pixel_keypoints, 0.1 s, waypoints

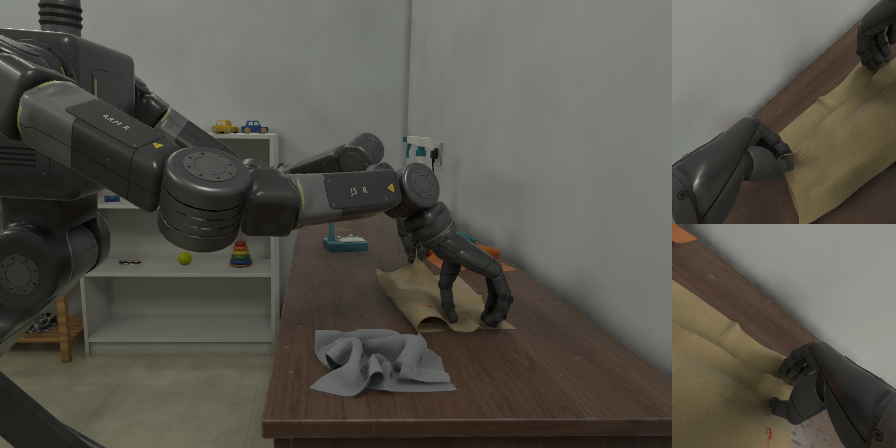R 208 140 841, 0 98 18, 100 -1 4, 37, tips 15 20 124, 21 72 126, 4 73 125, -13 73 122, -28 75 109. L 154 62 1062, 0 98 19, -100 0 3, 0, tips 15 -41 125, 21 -54 126, 3 -48 126, -13 -47 122, -27 -49 110. Base. Camera 1108, 1 -98 -18

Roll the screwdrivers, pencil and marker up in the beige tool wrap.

R633521500617634500642633500t500509501i500490500m500492500r500490500l500491500 L579455499t501477491i498515494m501507496r500499500l500500500 B500500500
